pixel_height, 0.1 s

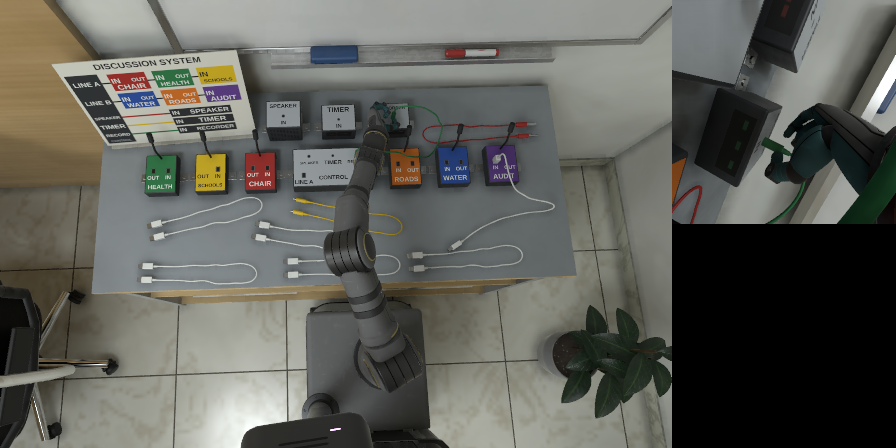R 174 1197 593, 74 48 47, -54 0 84, 15, tips 14 20 90, 14 58 92, 5 37 62. Base. Camera 1280, 2 97 23, 100 -2 0

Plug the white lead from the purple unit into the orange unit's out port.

R388115099498500503499t500500500i500500500m500500500 B500500500
